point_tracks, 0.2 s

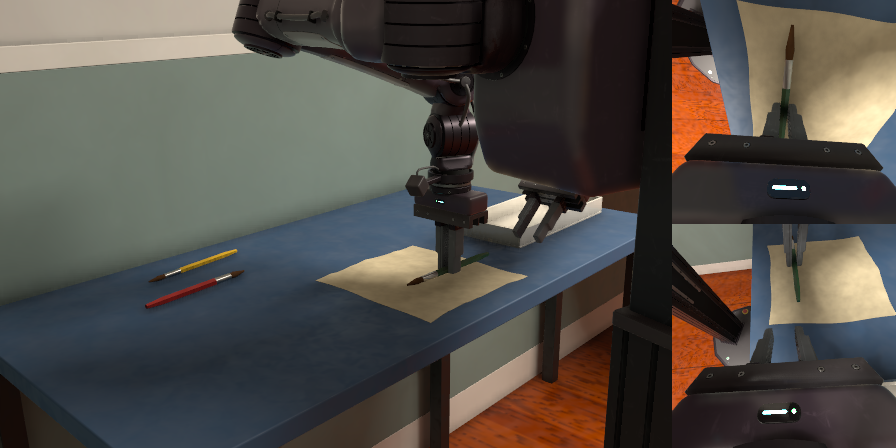R 331 13 1242, -55 78 -31, -68 -19 71, 30. L 180 63 1154, 3 96 28, -67 -19 72, 11. Base. Camera 434, -3 -96 -28
0: (560.2, 177.5, 1.279)
1: (541.6, 233.9, 1.224)
2: (516.1, 228.0, 1.260)
10: (449.3, 189.2, 1.120)
11: (440.8, 260.5, 1.165)
12: (455.8, 264.9, 1.143)
base: (0.000, 0.000, 0.000)

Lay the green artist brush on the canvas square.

0: (559.9, 177.5, 1.279)
1: (541.4, 233.9, 1.224)
2: (515.9, 228.0, 1.260)
10: (454.2, 199.0, 1.128)
11: (447.1, 269.8, 1.171)
12: (459.9, 273.6, 1.153)
